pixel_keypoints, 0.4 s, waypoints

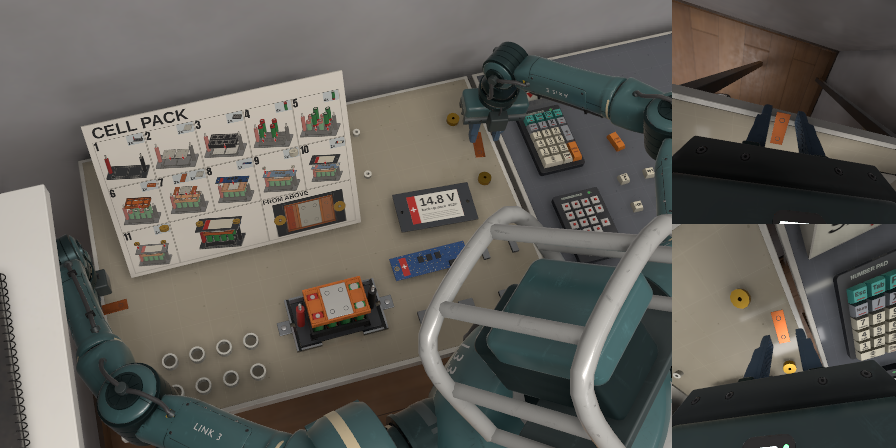R 278 -169 1537, -1 44 90, 100 -8 5, 33. L -413 147 1405, -1 45 89, -30 -85 43, 33. Base. Camera 2144, 2 -44 -90

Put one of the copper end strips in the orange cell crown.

R658309500 L242587501259615497262639504 B500500500
